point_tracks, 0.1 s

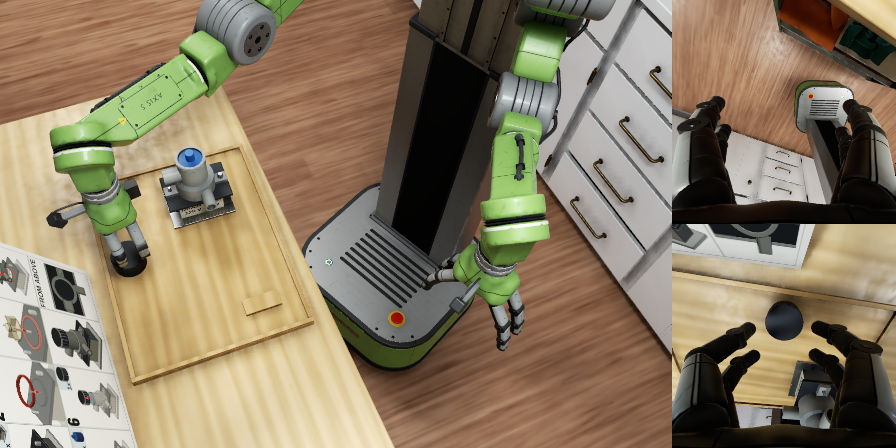R -365 26 1168, -4 52 85, -52 -74 43, 61, tips 19 -39 147, 18 39 147, -18 38 146, -18 -38 146. L 214 129 1078, -5 53 84, -73 -59 33, 126, tips 18 74 147, 18 -74 147, -18 -74 147, -18 74 147. Base. Camera 1114, 5 -53 -84
0: (105.2, 199.5, 1.066)
1: (132.1, 256.0, 1.151)
2: (113.6, 220.6, 1.186)
3: (0.019, -0.039, 0.147)
4: (0.018, 0.039, 0.147)
5: (-0.018, 0.038, 0.146)
6: (-0.018, -0.038, 0.146)
10: (488.5, 268.5, 0.976)
11: (434.1, 276.1, 1.102)
12: (507.9, 334.5, 1.053)
13: (0.018, 0.074, 0.147)
14: (0.018, -0.074, 0.147)
15: (-0.018, -0.074, 0.147)
16: (-0.018, 0.074, 0.147)
base: (0.000, 0.000, 0.000)

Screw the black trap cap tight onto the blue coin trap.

0: (107.7, 208.4, 1.086)
1: (132.9, 264.4, 1.169)
2: (114.9, 229.2, 1.205)
4: (0.018, 0.038, 0.147)
10: (488.6, 268.4, 0.976)
11: (434.1, 275.9, 1.102)
12: (507.9, 334.3, 1.054)
